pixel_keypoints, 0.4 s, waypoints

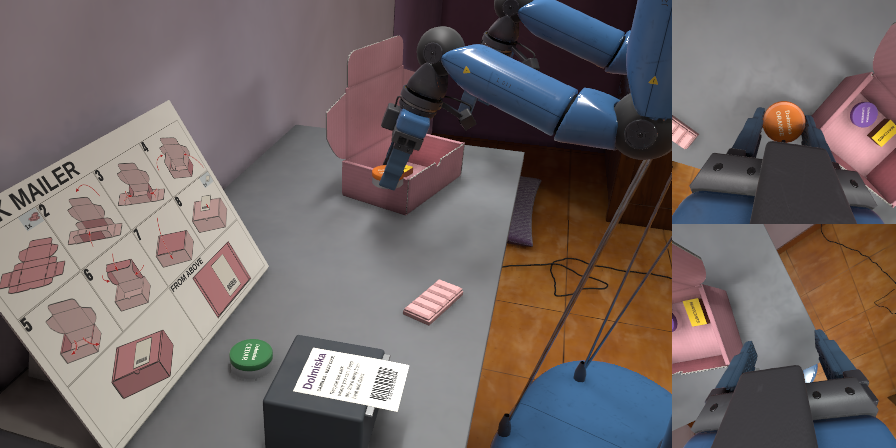R 303 -262 1443, -21 77 60, 60 -38 71, 84. L 93 -87 1148, -32 82 47, 11 -46 88, 54. Base. Camera 575, 1 -88 -47

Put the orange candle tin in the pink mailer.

R657242500 L593309590578383589562399609 B500500500
